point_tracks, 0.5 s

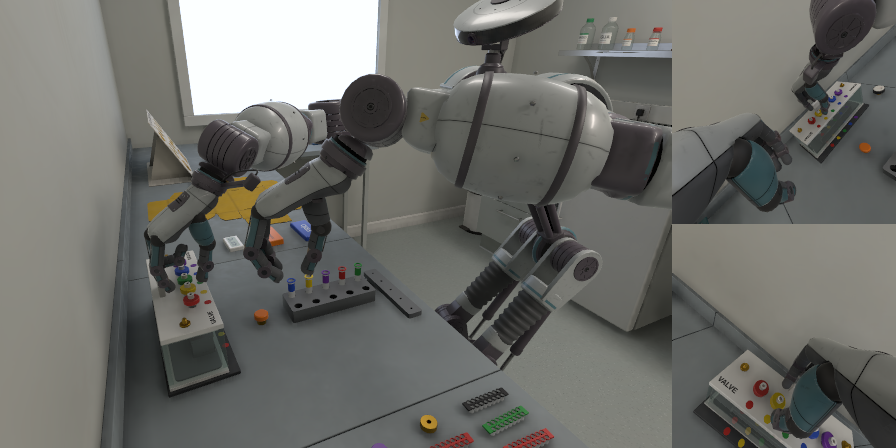R -278 99 742, 0 92 40, -82 23 -52, 21, tips 22 29 153, 22 87 154, 9 54 92. L -66 61 603, 0 92 40, 99 -6 14, 26, tips 22 -35 153, 34 -81 155, 9 -81 155. Base. Camera 544, 1 -92 -40
0: (174.0, 216.7, 0.694)
1: (195.5, 273.6, 0.753)
2: (172.8, 280.2, 0.731)
3: (0.022, 0.029, 0.153)
4: (0.022, 0.087, 0.154)
5: (0.009, 0.054, 0.092)
10: (287.1, 187.3, 0.555)
11: (306.0, 262.5, 0.606)
12: (275.1, 264.7, 0.599)
13: (0.022, -0.035, 0.153)
14: (0.034, -0.081, 0.155)
15: (0.009, -0.081, 0.155)
base: (0.000, 0.000, 0.000)

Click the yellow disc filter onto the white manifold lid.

0: (174.0, 216.8, 0.694)
1: (192.5, 274.5, 0.750)
2: (176.0, 279.3, 0.734)
3: (0.021, 0.038, 0.153)
4: (0.023, 0.080, 0.154)
5: (0.009, 0.054, 0.093)
10: (287.2, 187.2, 0.555)
11: (306.1, 262.4, 0.606)
12: (275.1, 264.7, 0.599)
